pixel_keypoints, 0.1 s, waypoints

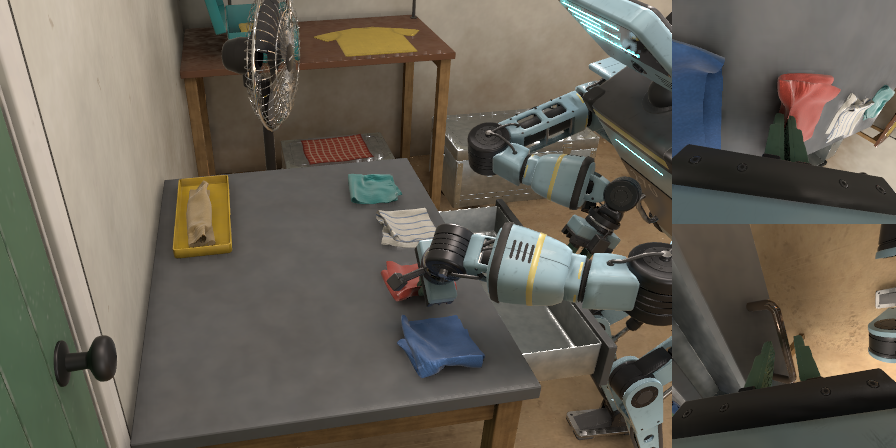R 514 103 1447, -44 80 40, 88 30 36, 27. L 170 123 1247, -9 38 92, -15 -92 36, 3. Base. Camera 1554, -2 -85 -53

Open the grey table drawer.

R751478488717544494738549493 L599546502584573501587594498 B501500500
